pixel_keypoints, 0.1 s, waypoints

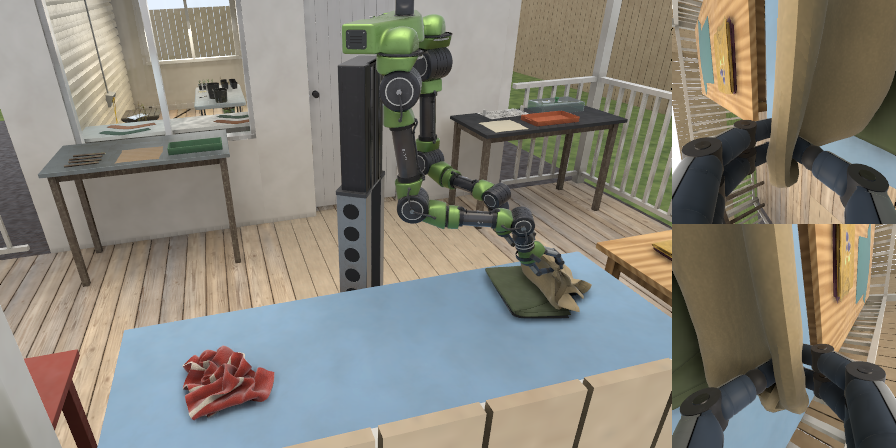R 736 147 1628, 83 45 32, 54 -77 -33, 3, tips 0 -7 141, 12 12 146, -12 13 146. L 717 56 1807, 83 45 32, -54 77 33, 3, tips 0 8 141, 12 -13 146, -12 -12 146. Base. Camera 1857, -4 -89 -45

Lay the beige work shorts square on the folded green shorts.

R687545504711569502713566504t500516491i500483492m500483492 L663503503685526502687522504t500484492i500518491m500517491 B500500501
